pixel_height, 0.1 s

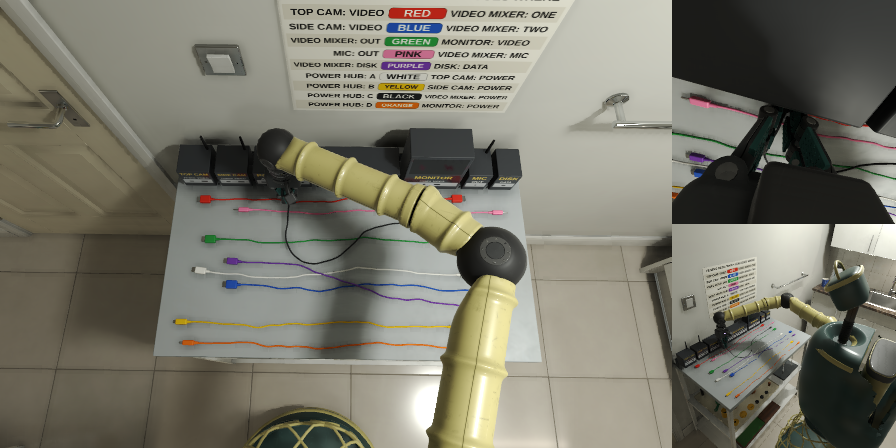R -123 1075 464, 1 100 0, 100 -1 -1, 11. Base. Camera 1119, 0 94 33, 100 0 0

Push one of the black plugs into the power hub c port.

R288190045501500500489 B500500500
